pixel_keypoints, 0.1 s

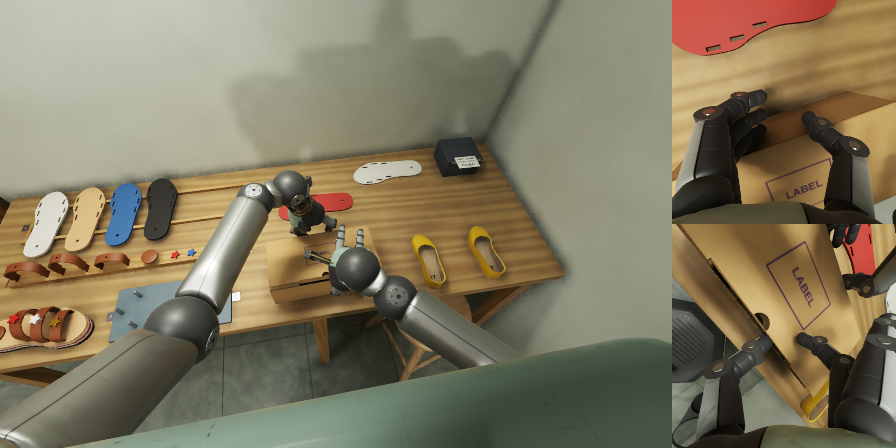R 9 112 783, -13 14 98, 28 -94 18, 27, tips 0 -23 144, 23 99 132, 0 22 147, -23 102 130. L -53 12 891, 20 38 91, 97 3 -23, 40, tips 0 30 145, 23 -28 146, 0 -28 146, -23 -28 146. Base. Head -10 56. Camera 1630, 0 -56 -83

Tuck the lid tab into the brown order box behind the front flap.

R509566504500579504504556502t500501500i500504496m500500500r500501499 L468479500493506499469504501t500500500i500500500m500500500r500500500 B500500500
